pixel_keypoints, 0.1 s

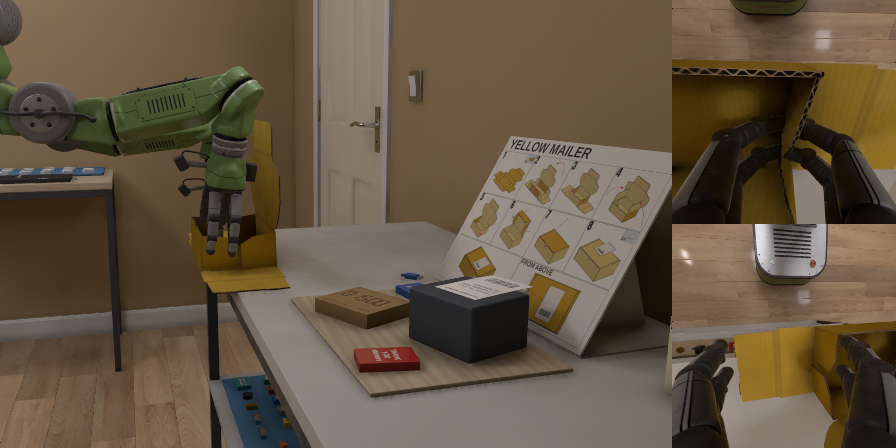R -214 15 1267, -19 93 33, -26 -37 89, 126, tips 18 -71 147, 18 71 147, -18 71 147, -18 -71 147. L -246 34 1573, 8 97 21, -28 -18 94, 0, tips 19 9 146, 18 -5 140, -18 -7 140, -18 7 139. Base. Camera 1123, 0 -98 -18

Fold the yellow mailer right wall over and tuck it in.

R386430459387554471377495470t500498500i500502500m500502500r500498500 L384452502388530502389532502t501487495i500512494m500515493r500485493 B500500500
